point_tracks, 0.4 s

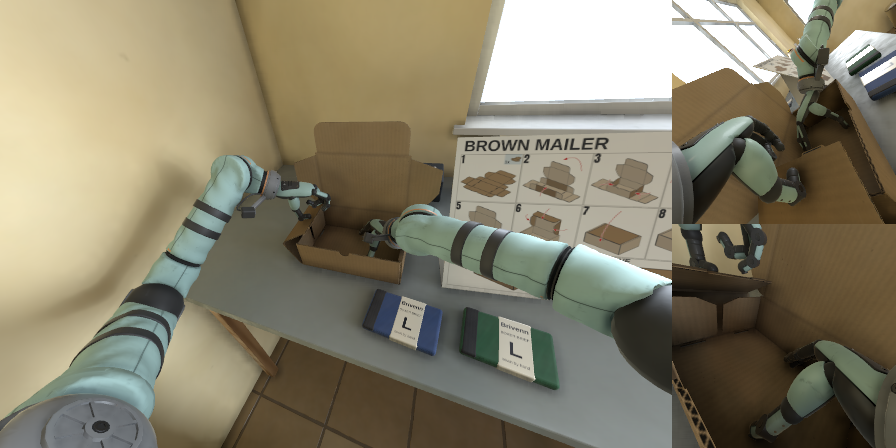R 74 57 607, -36 67 65, -1 -70 71, 81, tips 13 -9 102, 18 88 105, 3 90 105. L -43 -24 578, 45 64 62, -88 43 19, 17, tips 14 -18 91, 14 -58 92, 5 -37 62. Base. Head 29 28. Camera 461, -12 -75 -65
0: (387.8, 212.6, 0.528)
1: (366.0, 261.7, 0.571)
2: (362.3, 231.2, 0.643)
3: (0.013, -0.009, 0.102)
4: (0.018, 0.088, 0.105)
5: (0.003, 0.090, 0.105)
10: (289.1, 174.9, 0.504)
11: (310.7, 216.4, 0.582)
12: (324.0, 209.6, 0.574)
13: (0.014, -0.018, 0.091)
14: (0.014, -0.058, 0.092)
15: (0.005, -0.037, 0.062)
base: (0.000, 0.000, 0.000)
head: (0.499, 0.480)

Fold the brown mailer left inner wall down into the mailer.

0: (387.3, 217.3, 0.541)
1: (366.0, 264.2, 0.583)
2: (362.8, 237.6, 0.650)
3: (0.007, -0.005, 0.102)
4: (0.018, 0.089, 0.104)
5: (-0.003, 0.080, 0.107)
10: (250.2, 167.5, 0.529)
11: (276.8, 208.2, 0.606)
12: (290.6, 200.1, 0.597)
13: (0.013, -0.015, 0.091)
14: (0.013, -0.063, 0.092)
15: (0.005, -0.037, 0.063)
